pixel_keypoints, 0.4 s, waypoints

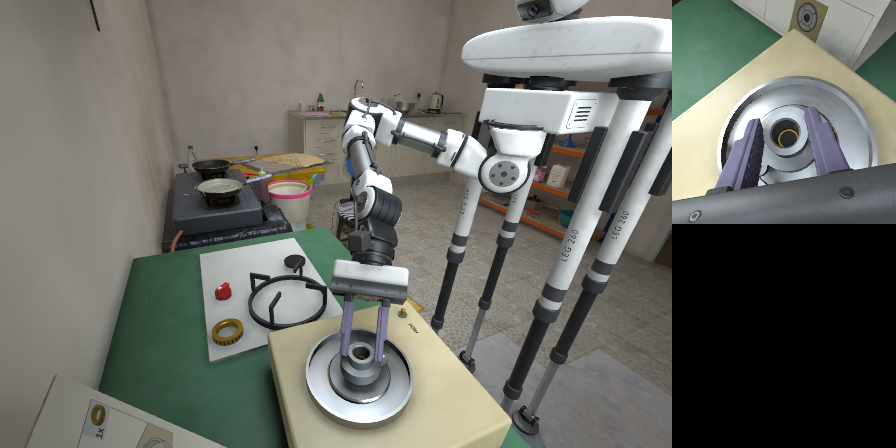R 36 177 422, -15 91 -39, -98 -11 14, 36. Base. Camera 471, 3 -90 -44

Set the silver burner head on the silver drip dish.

R534571509540698512508689509 B500500500
